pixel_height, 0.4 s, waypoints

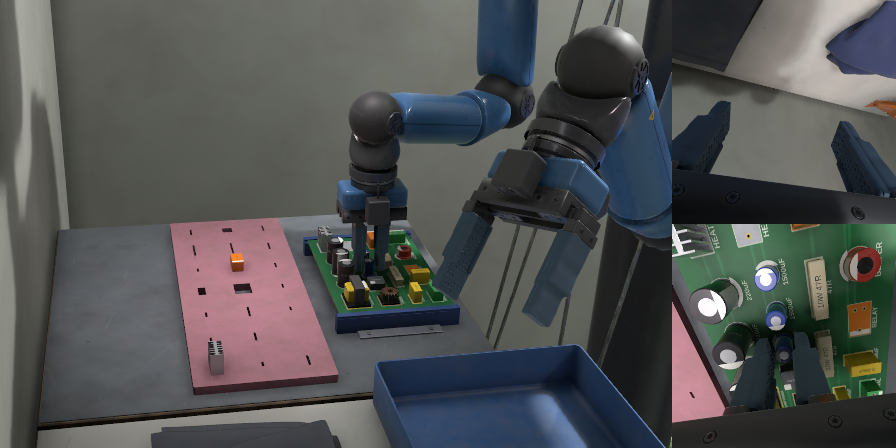R 70 649 1322, 1 100 0, 98 -1 19, 21. L 144 385 729, -43 73 -53, 60 -20 -77, 94. Base. Camera 700, 1 41 91, 100 -3 0

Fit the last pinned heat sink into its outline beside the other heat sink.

R368242081501500500513 L492292315500500500500
